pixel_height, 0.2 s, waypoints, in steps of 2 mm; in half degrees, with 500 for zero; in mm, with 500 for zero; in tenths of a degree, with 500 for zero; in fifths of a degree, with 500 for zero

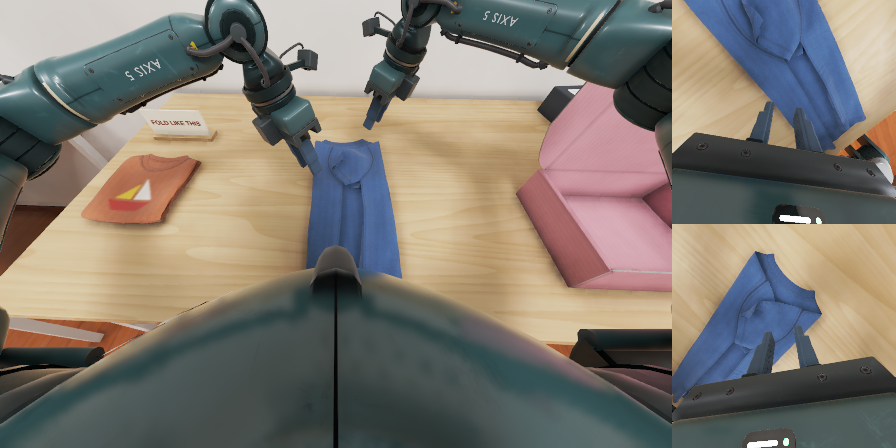R 84 276 481, -23 96 15, 58 1 81, 29. L -50 277 333, 30 96 2, 63 -18 -76, 29. Base. Head 0 55. Camera 1170, 0 82 57, 100 0 0

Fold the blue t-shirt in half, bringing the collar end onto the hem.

R375117445500484502500 L309149444506518499500 B500500500
